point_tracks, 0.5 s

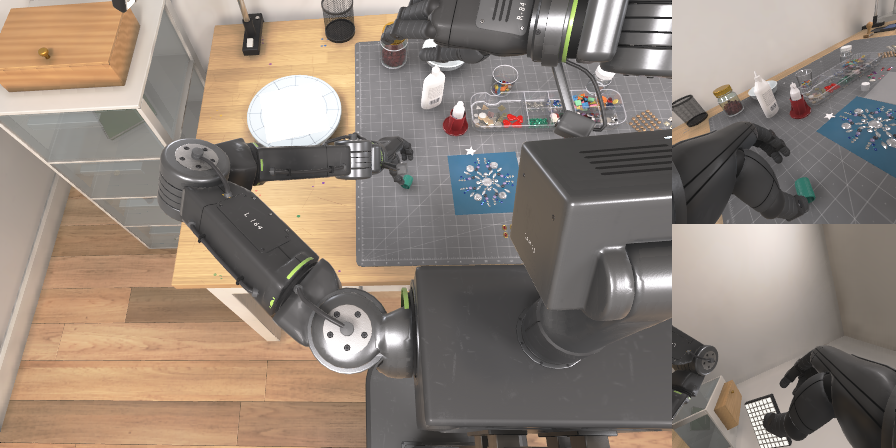R 72 -173 451, -48 -13 87, -85 -17 -49, 21, tips 12 16 104, 13 62 105, 6 37 63, -8 34 56, -18 33 50. L 145 -119 997, 45 46 77, -26 89 -38, 48, tips 12 -9 105, 20 -69 105, 5 -70 106, -8 -34 55, -18 -33 50. Camera 1706, -9 -42 -90
0: (507.8, 11.1, 0.347)
1: (425.1, 52.0, 0.462)
2: (392.2, 37.0, 0.441)
3: (0.012, 0.016, 0.104)
4: (0.013, 0.062, 0.105)
5: (0.006, 0.037, 0.063)
6: (-0.008, 0.034, 0.056)
7: (-0.018, 0.033, 0.050)
10: (382.2, 133.0, 0.905)
11: (399.5, 180.7, 0.984)
12: (406.2, 154.1, 1.010)
13: (0.012, -0.009, 0.105)
14: (0.020, -0.069, 0.105)
15: (0.005, -0.070, 0.106)
16: (-0.008, -0.034, 0.055)
17: (-0.018, -0.033, 0.050)

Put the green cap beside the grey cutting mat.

0: (506.9, 11.6, 0.347)
1: (424.5, 52.3, 0.462)
2: (391.6, 37.3, 0.441)
5: (0.006, 0.036, 0.063)
6: (-0.009, 0.034, 0.055)
7: (-0.017, 0.033, 0.050)
10: (352.7, 116.0, 0.850)
11: (373.5, 168.2, 0.929)
12: (381.3, 140.3, 0.955)
13: (0.013, -0.009, 0.105)
16: (-0.009, -0.034, 0.055)
17: (-0.017, -0.033, 0.049)
